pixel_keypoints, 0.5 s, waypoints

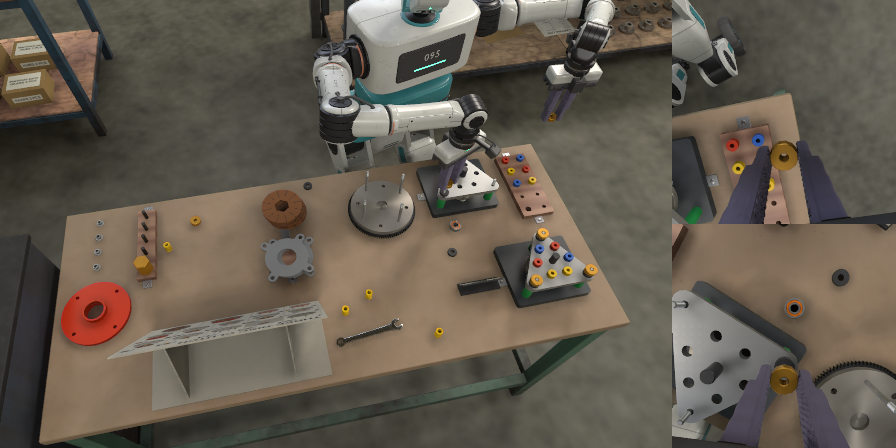R 302 -114 1292, 0 53 85, -81 49 -31, 29. L 615 -309 1366, 0 54 84, 99 -12 8, 29. Base. Camera 1157, 0 -54 -84

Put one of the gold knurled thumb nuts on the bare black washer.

R618402517611442512605447519 L730288500716337499710337501 B500500500
